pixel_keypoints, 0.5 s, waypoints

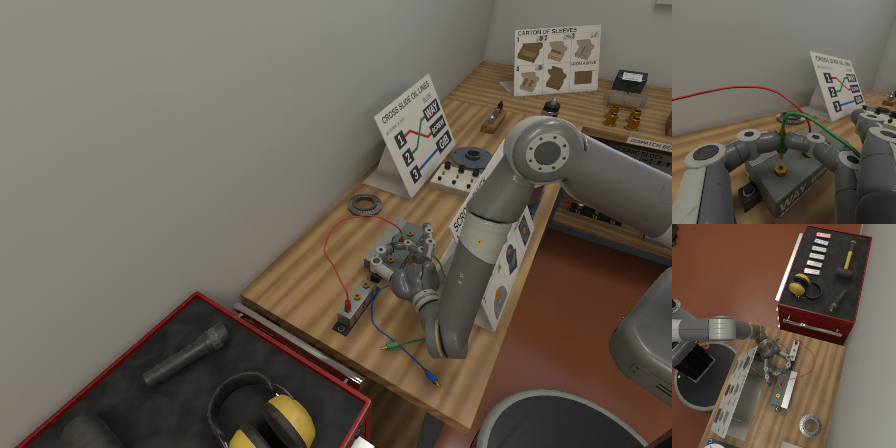R 146 55 961, -29 -62 73, 96 -22 19, 4, tips 0 -17 159, 30 95 176, 0 11 161, -30 95 176. Camera 783, -4 -75 -66

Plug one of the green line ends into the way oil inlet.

R576581500552531501559529499t500523484i500500500m500464471r500500500
